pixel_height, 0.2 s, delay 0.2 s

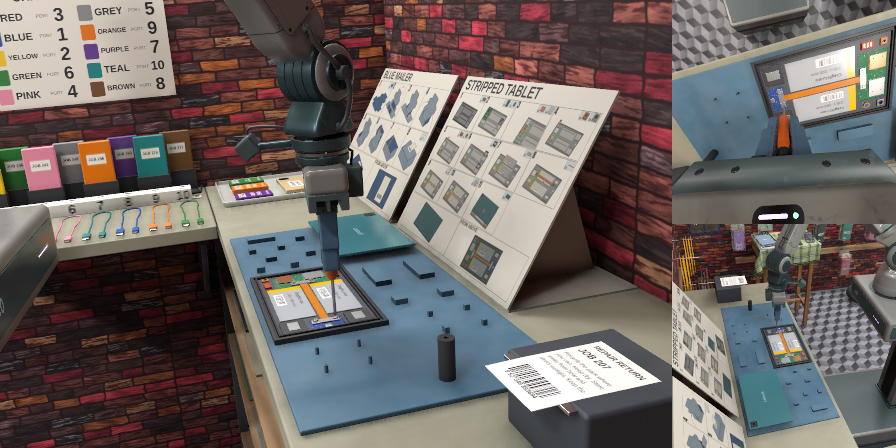R -27 266 775, 0 100 0, -9 0 100, 15. Base. Camera 359, -2 28 96, 100 8 0

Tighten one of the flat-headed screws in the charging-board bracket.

R330260089499574500485 B500500500
